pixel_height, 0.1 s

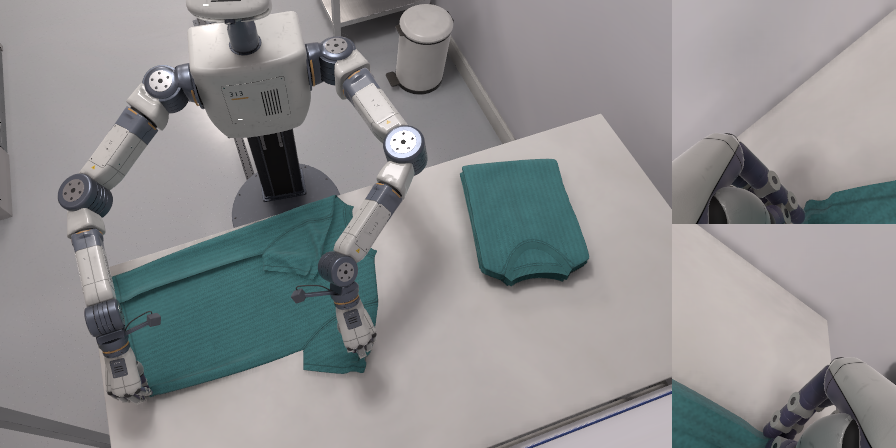R -509 1297 233, 6 99 -15, 22 -16 -96, 0, tips 15 41 124, 23 52 126, 8 52 126, -13 47 122, -28 49 109. L -6 1261 322, 6 99 -15, -31 16 94, 0, tips 13 -52 122, 21 -45 124, 3 -51 125, -13 -47 122, -27 -49 110. Base. Camera 1333, -3 89 46, 100 4 0

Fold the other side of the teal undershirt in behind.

R143388040498500498500t506538478i496475488m497487493r500501500l500500500 L351344081498500499500t502509502i500495502m500501500r500496500l500496500 B500500500
